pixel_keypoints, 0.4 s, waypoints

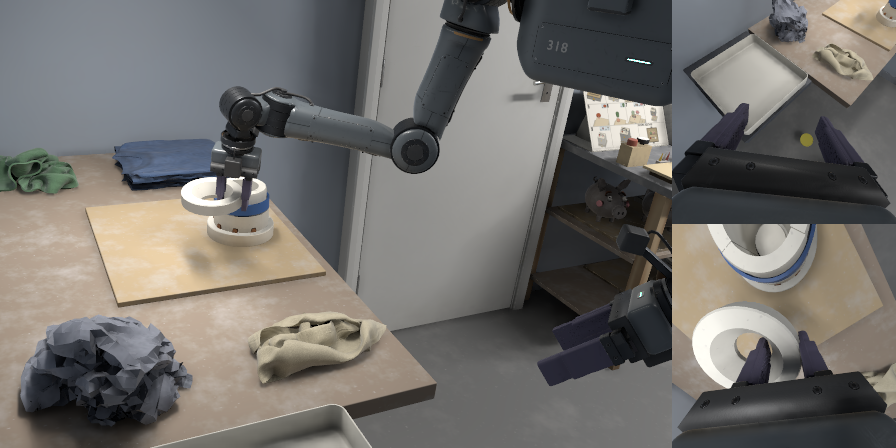R -216 -47 1443, -15 86 49, 99 16 3, 41. L 255 145 782, -75 45 48, 44 -21 88, 94. Base. Camera 735, 9 -90 -42

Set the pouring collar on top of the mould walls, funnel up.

R421352552403425549426433544 L825628500
